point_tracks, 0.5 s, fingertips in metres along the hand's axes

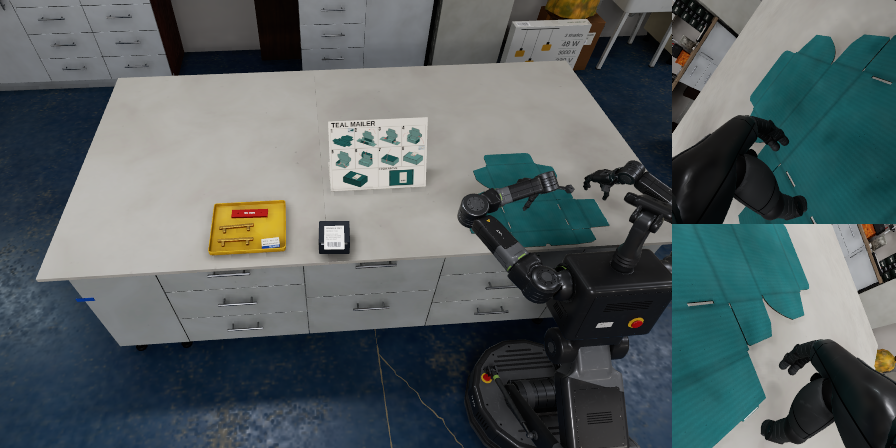R 1101 -136 1973, 26 58 77, -51 -60 62, 68, tips 15 5 124, 24 88 126, 6 89 125, -10 40 67, -21 39 59. L 762 -97 1892, -12 65 75, -12 74 -66, 68, tips 15 -5 124, 24 -88 126, 6 -89 125, -10 -40 66, -21 -39 60. Base. Camera 1466, 0 -65 -76
0: (600.0, 172.2, 1.880)
1: (604.0, 196.9, 1.945)
2: (586.2, 185.2, 2.000)
3 thumb: (0.015, 0.005, 0.124)
4 index: (0.024, 0.088, 0.126)
5 middle: (0.006, 0.089, 0.125)
6 ring: (-0.010, 0.040, 0.067)
7 little: (-0.021, 0.039, 0.059)
10: (536.0, 177.7, 1.802)
11: (524.3, 206.9, 1.863)
12: (521.3, 191.5, 1.921)
13 thumb: (0.015, -0.005, 0.124)
14 index: (0.024, -0.088, 0.126)
15 middle: (0.006, -0.089, 0.125)
16 ring: (-0.010, -0.040, 0.066)
17 little: (-0.021, -0.039, 0.060)
base: (0.000, 0.000, 0.000)

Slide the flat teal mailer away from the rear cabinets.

0: (598.3, 174.8, 1.891)
1: (602.1, 199.1, 1.957)
2: (585.0, 187.8, 2.010)
3 thumb: (0.015, 0.006, 0.124)
4 index: (0.024, 0.087, 0.126)
5 middle: (0.006, 0.087, 0.125)
6 ring: (-0.010, 0.040, 0.066)
10: (502.2, 179.6, 1.843)
11: (487.4, 206.7, 1.904)
12: (488.7, 193.1, 1.961)
13 thumb: (0.015, -0.006, 0.124)
14 index: (0.024, -0.087, 0.126)
15 middle: (0.006, -0.087, 0.125)
16 ring: (-0.011, -0.040, 0.066)
17 little: (-0.021, -0.039, 0.059)
